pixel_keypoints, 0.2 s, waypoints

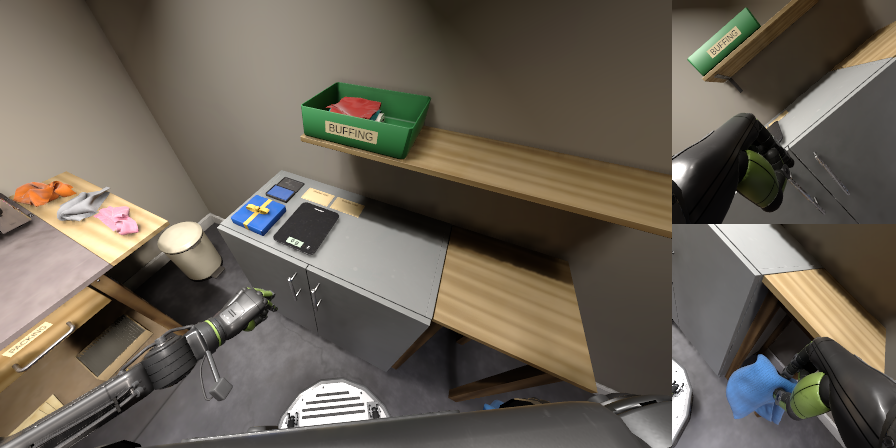R 382 432 486, -10 66 75, 9 -74 67, 0, tips 14 38 123, 16 56 124, 7 45 62, -10 43 56, -22 42 51. L -160 215 571, 32 28 91, -54 84 -8, 0, tips 21 -44 80, 18 -47 124, 6 -43 74, -10 -40 66, -22 -38 60. Base. Camera 1441, 0 -67 -74

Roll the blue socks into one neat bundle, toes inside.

R720794501677807496672783505t502508498i502493497m500500500r500500500l501500500 L405628501434629501439619501t500499501i500499500m500500500r500500500l500500500 B509490448
